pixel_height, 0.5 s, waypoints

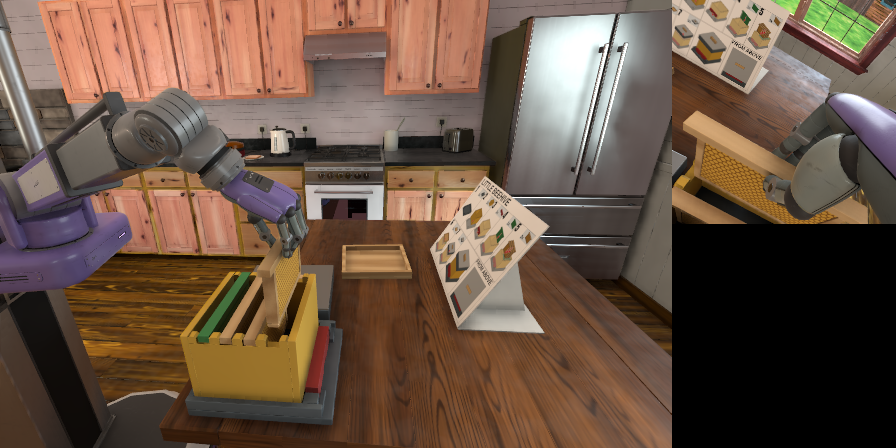R -93 224 495, 2 97 23, 100 0 -9, 14, tips 15 32 122, 21 61 122, 4 61 123, -12 62 119, -28 65 108. Base. Camera 494, -1 37 93, 100 3 0

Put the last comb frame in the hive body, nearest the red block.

R283265225499498495486t501517494i500490498m500492496r500500500l500499500 B500500500
